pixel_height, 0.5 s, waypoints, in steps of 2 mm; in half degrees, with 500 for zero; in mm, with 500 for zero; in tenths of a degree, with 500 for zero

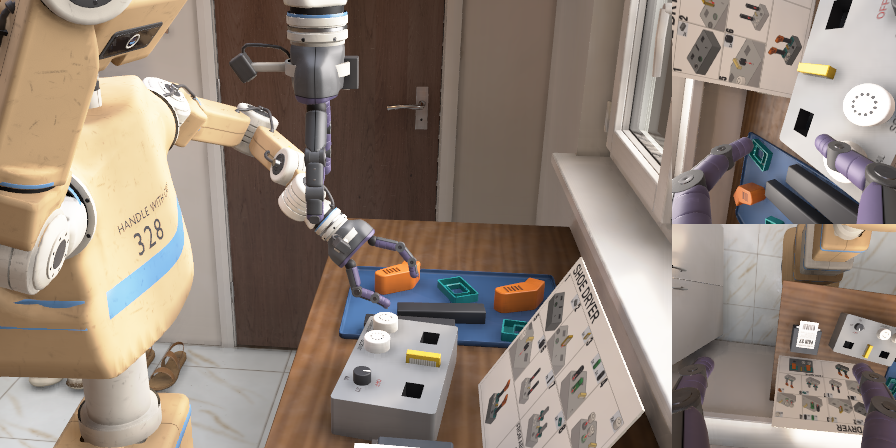R -19 263 762, 0 100 0, 5 0 100, 126, tips 0 -74 146, 0 74 147. L 105 617 1222, 73 63 -28, -68 72 -14, 58, tips 0 37 146, 0 -37 146. Base. Camera 1626, 0 38 93, 100 1 0

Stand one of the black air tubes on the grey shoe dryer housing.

R319182682 L377281490439441510501t500501500i500500500
